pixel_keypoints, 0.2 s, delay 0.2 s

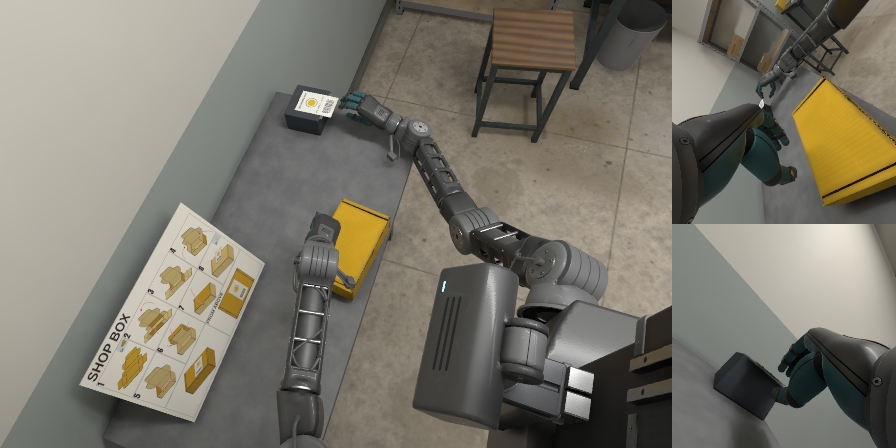R 31 -336 1393, -69 -24 68, -51 -51 -69, 25, tips 15 27 124, 21 67 126, 4 67 125, -12 68 121. L -40 41 1126, -29 25 93, -36 87 -34, 35, tips 15 -22 124, 21 -72 125, 4 -72 125, -13 -72 122. Base. Camera 1973, -8 -44 -89

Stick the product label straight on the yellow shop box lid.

R534332502507334500501322504t500501500i500499500m500500500 L497507500477541499487507501t500500500i500500500m500501500r500500500
